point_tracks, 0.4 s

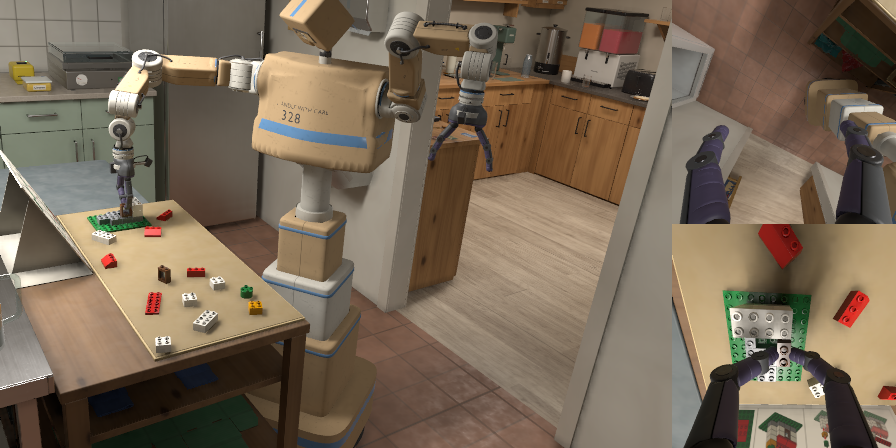R -641 -61 1949, -8 93 36, 57 34 -75, 8, tips 0 -13 145, 0 12 146. L 315 -160 1618, -9 92 39, -93 -22 30, 126, tips 0 75 146, 0 -74 147. Base. Camera 831, 9 -92 -38
0: (122.9, 165.1, 1.906)
1: (123.0, 201.5, 1.960)
2: (126.0, 204.4, 1.939)
3: (0.000, -0.013, 0.145)
4: (0.000, 0.012, 0.146)
10: (467.6, 113.0, 1.571)
11: (431.4, 154.4, 1.640)
12: (488.5, 165.2, 1.595)
13: (0.000, 0.075, 0.146)
14: (0.000, -0.074, 0.147)
base: (0.000, 0.000, 0.000)

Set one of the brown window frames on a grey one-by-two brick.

0: (123.2, 167.6, 1.910)
1: (123.7, 204.3, 1.961)
2: (125.8, 206.4, 1.946)
3: (0.000, 0.015, 0.128)
4: (0.000, -0.031, 0.115)
10: (468.2, 113.1, 1.572)
11: (432.0, 154.4, 1.640)
12: (489.0, 165.3, 1.596)
